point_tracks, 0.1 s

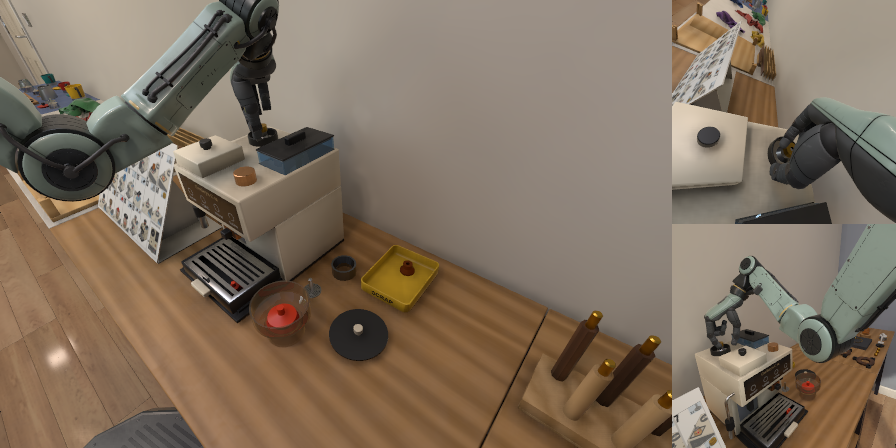R -179 -211 739, 6 80 60, -35 -55 76, 18, tips 19 28 148, 21 78 149, 8 52 89, -14 48 79. Camera 1309, -6 -80 -60
0: (241.2, 68.1, 0.667)
1: (254.8, 129.7, 0.724)
2: (252.0, 124.1, 0.753)
3: (0.019, 0.028, 0.148)
4: (0.021, 0.078, 0.149)
5: (0.008, 0.052, 0.089)
6: (-0.014, 0.048, 0.079)

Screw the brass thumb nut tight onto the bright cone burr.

0: (251.6, 65.3, 0.677)
1: (265.1, 126.4, 0.734)
2: (260.4, 120.7, 0.764)
4: (0.018, 0.085, 0.150)
6: (-0.014, 0.049, 0.079)
